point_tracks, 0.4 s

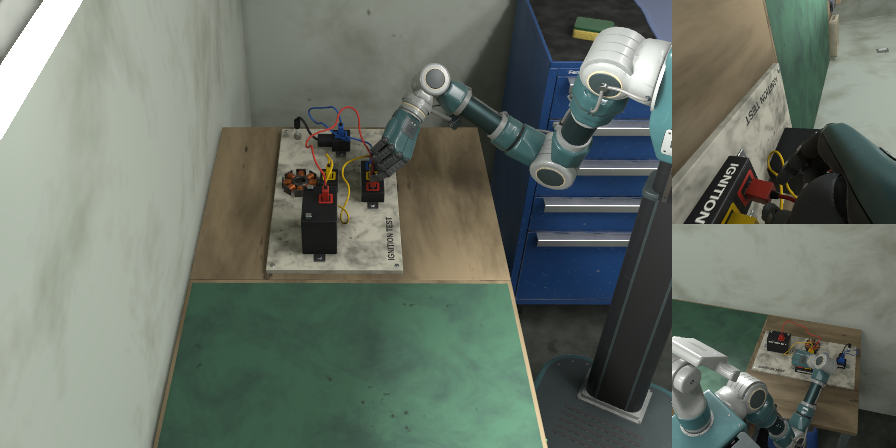R 83 -111 1706, -67 59 45, 3 63 -78, 12, tips 17 27 124, 15 64 125, 7 44 63, -10 43 56, -22 41 51. Base. Camera 1096, -1 -76 -65
0: (414.2, 134.6, 1.651)
1: (373.4, 166.3, 1.718)
2: (374.3, 175.0, 1.693)
3: (0.017, 0.027, 0.124)
4: (0.015, 0.064, 0.125)
5: (0.007, 0.044, 0.063)
6: (-0.010, 0.043, 0.056)
7: (-0.022, 0.041, 0.051)
base: (0.000, 0.000, 0.000)

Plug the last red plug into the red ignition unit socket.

0: (400.4, 124.0, 1.642)
1: (372.7, 165.2, 1.717)
2: (374.0, 173.3, 1.691)
3: (0.015, 0.028, 0.125)
4: (0.015, 0.065, 0.125)
5: (0.006, 0.043, 0.073)
6: (-0.010, 0.039, 0.064)
7: (-0.021, 0.040, 0.058)
